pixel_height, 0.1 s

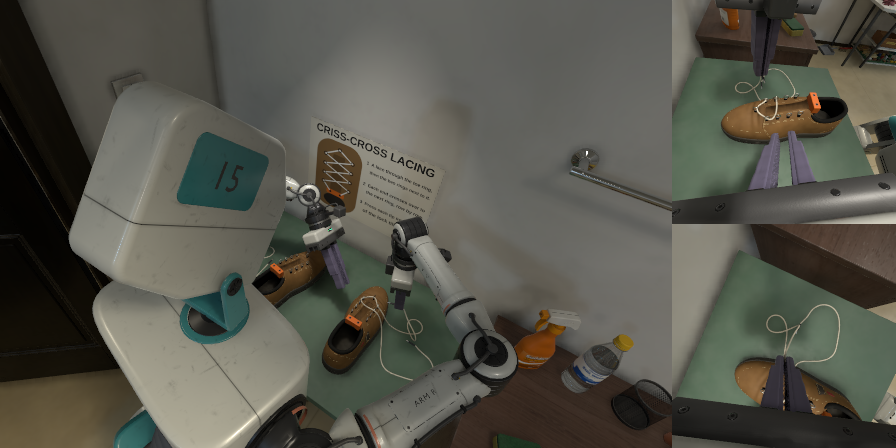R 244 797 555, 12 99 -2, -29 1 -96, 4. L 91 800 616, 41 73 -54, -53 -29 -80, 15. Base. Camera 924, 6 68 73, 100 -9 0

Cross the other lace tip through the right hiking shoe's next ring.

R384299125497497494497 L341281123500500500500 B500500500
